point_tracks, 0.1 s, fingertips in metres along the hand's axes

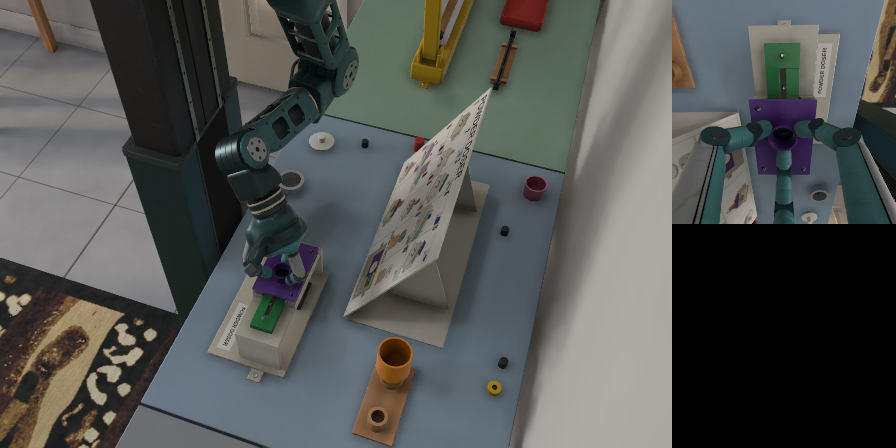R -96 79 1238, 1 63 78, -64 -59 49, 30, tips 0 -25 151, 20 11 151, -20 11 151. Base. Camera 1159, 0 -62 -78
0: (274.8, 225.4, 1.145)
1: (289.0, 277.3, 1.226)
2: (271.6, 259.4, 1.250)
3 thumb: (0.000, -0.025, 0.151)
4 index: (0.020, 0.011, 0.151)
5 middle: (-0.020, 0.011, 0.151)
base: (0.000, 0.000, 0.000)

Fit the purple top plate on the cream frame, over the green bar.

0: (275.1, 228.4, 1.151)
1: (286.6, 277.2, 1.236)
2: (274.4, 264.6, 1.253)
3 thumb: (0.000, -0.014, 0.147)
4 index: (0.008, 0.001, 0.145)
5 middle: (-0.008, 0.000, 0.144)
